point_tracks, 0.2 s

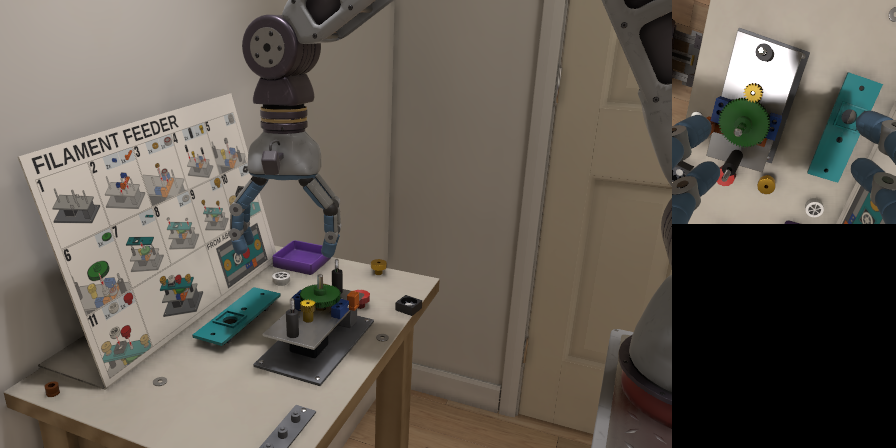R -66 23 864, 0 96 29, -99 -3 10, 98, tips 18 -57 146, 18 57 147, -18 57 146, -18 -56 146. Base. Camera 495, -1 -93 -37
0: (283.7, 151.5, 0.829)
1: (329.5, 241.8, 0.857)
2: (242.5, 238.7, 0.870)
3: (0.018, -0.057, 0.146)
4: (0.018, 0.057, 0.147)
5: (-0.018, 0.057, 0.146)
6: (-0.018, -0.056, 0.146)
base: (0.000, 0.000, 0.000)

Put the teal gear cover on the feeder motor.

0: (258.8, 165.4, 0.851)
1: (297.8, 253.9, 0.877)
2: (226.8, 246.8, 0.902)
3: (0.018, -0.052, 0.146)
4: (0.018, 0.046, 0.147)
5: (-0.018, 0.046, 0.146)
6: (-0.018, -0.045, 0.146)
